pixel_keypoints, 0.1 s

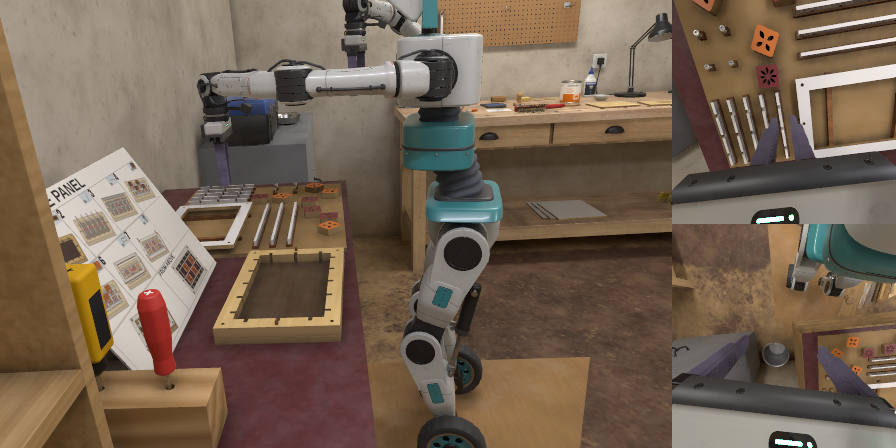R 71 -436 1637, 5 93 35, -23 35 -91, 128. L -309 -124 1415, 6 94 35, 2 35 -94, 22. Base. Camera 450, -5 -94 -35

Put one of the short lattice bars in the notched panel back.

R519241500525295500516303500 L384381510388447510391441510 B500500500
